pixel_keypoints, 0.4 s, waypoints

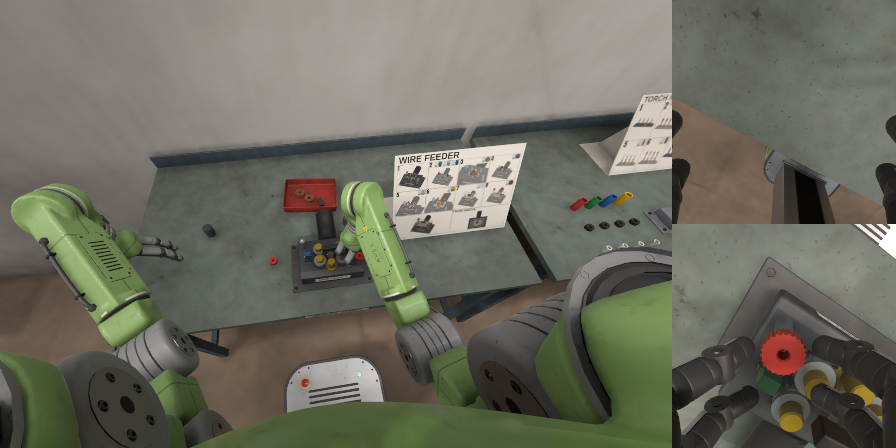R 58 84 781, 0 53 85, -74 57 -36, 36, tips 19 -26 146, 18 26 146, -18 26 146, -18 -26 146. L -473 111 659, 0 53 85, 80 -51 32, 126, tips 18 74 147, 18 -74 147, -18 -74 147, -18 74 147. Base. Head -8 58. Camera 830, 0 -53 -85

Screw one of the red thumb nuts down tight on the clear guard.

R519514491518534495515555489t500500500i500500500m500500500r500500500 L276532500 B500500500 E499499
